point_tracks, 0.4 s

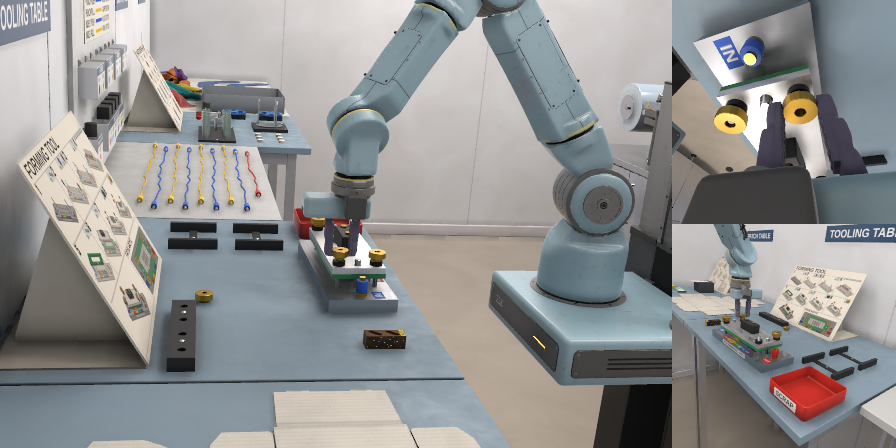R 20 38 1286, -7 96 27, -99 -3 -15, 26. Base. Camera 480, 7 -96 -27
0: (353.0, 173.9, 1.254)
1: (361.4, 247.2, 1.290)
2: (333.2, 246.5, 1.283)
base: (0.000, 0.000, 0.000)

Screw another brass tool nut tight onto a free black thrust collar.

0: (350.5, 175.2, 1.244)
1: (349.8, 250.5, 1.269)
2: (340.7, 247.3, 1.282)
